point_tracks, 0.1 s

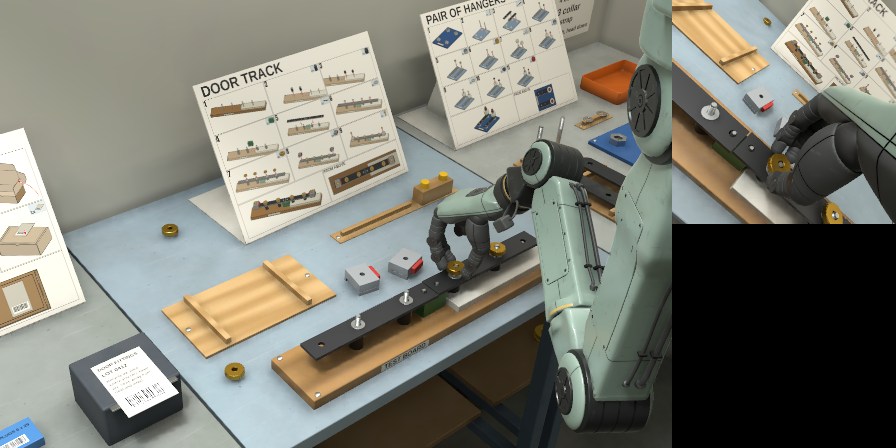R 199 65 1444, -4 82 57, -75 -40 53, 21, tips 19 35 149, 31 75 150, 8 75 150, -14 52 68. Base. Camera 1812, 4 -82 -57
0: (464.2, 201.6, 1.375)
1: (465.6, 267.5, 1.433)
2: (445.3, 256.9, 1.455)
3: (0.019, 0.035, 0.149)
4: (0.031, 0.075, 0.150)
5: (0.008, 0.075, 0.150)
6: (-0.014, 0.052, 0.068)
base: (0.000, 0.000, 0.000)

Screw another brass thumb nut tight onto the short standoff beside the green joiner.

0: (462.5, 201.1, 1.377)
1: (464.1, 267.1, 1.435)
2: (443.6, 256.4, 1.457)
3: (0.019, 0.036, 0.149)
4: (0.031, 0.076, 0.149)
5: (0.008, 0.076, 0.150)
